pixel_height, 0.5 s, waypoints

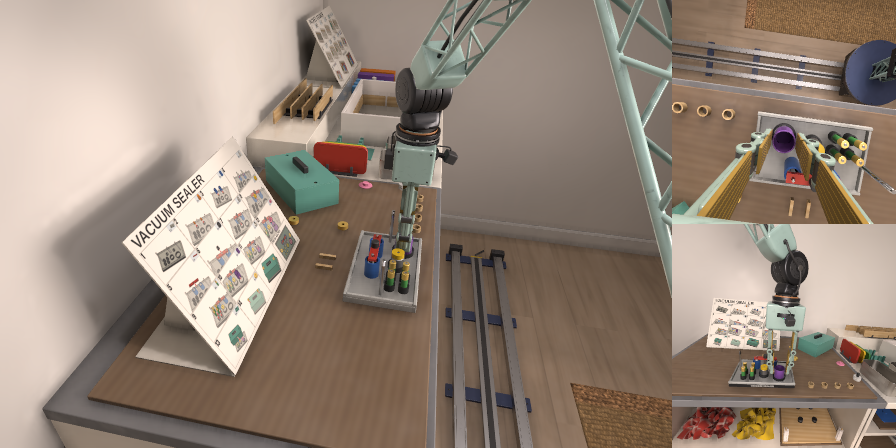R 173 593 867, 0 100 0, -20 0 -98, 47. Base. Camera 674, 1 55 84, 100 -2 0

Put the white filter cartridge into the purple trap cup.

R404228097500500500504
